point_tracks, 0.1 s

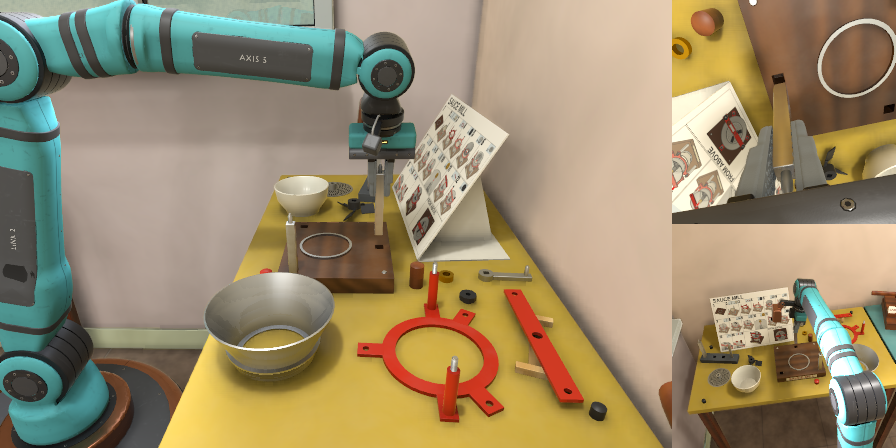R 81 -66 827, 3 79 61, -100 0 5, 14. Base. Camera 455, -2 -90 -43
0: (381.1, 127.2, 0.754)
1: (388.2, 187.3, 0.827)
2: (369.4, 187.4, 0.828)
base: (0.000, 0.000, 0.000)

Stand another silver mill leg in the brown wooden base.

0: (381.7, 133.5, 0.760)
1: (384.9, 193.0, 0.832)
2: (373.8, 193.1, 0.833)
